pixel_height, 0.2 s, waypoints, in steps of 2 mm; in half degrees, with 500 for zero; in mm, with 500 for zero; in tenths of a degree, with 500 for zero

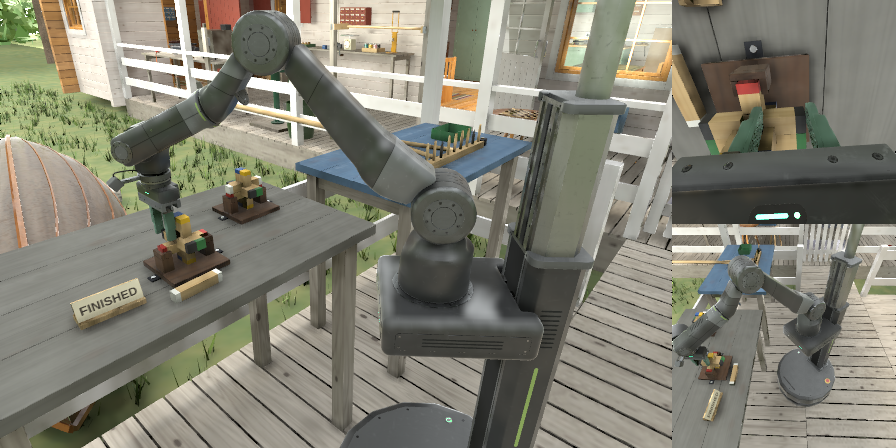R -406 476 931, 0 100 0, -74 0 67, 46. Base. Camera 1404, 0 44 90, 100 0 0

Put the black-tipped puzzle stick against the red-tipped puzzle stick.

R164231464500500500513 B500500500
